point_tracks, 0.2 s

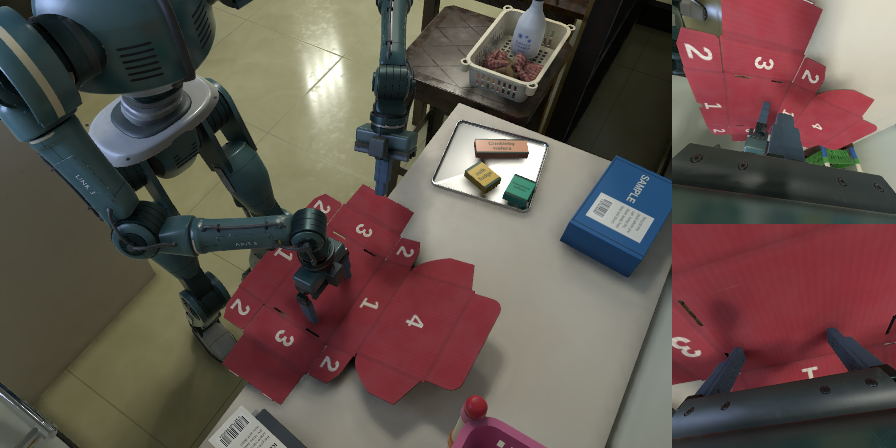R -13 143 1116, 16 64 75, 55 -69 46, 110. L 91 -71 1098, -6 90 43, 88 25 -41, 0. Base. Camera 1734, -4 -58 -81
0: (317.5, 258.7, 1.026)
1: (310.3, 318.3, 1.086)
2: (346.2, 270.1, 1.146)
10: (386.2, 128.9, 1.046)
11: (385.0, 188.7, 1.094)
12: (375.9, 186.5, 1.102)
base: (0.000, 0.000, 0.000)

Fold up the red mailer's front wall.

0: (319.2, 264.5, 1.040)
1: (311.3, 322.7, 1.101)
2: (347.0, 275.1, 1.161)
10: (373.9, 116.5, 1.046)
11: (376.4, 176.8, 1.093)
12: (367.3, 175.1, 1.101)
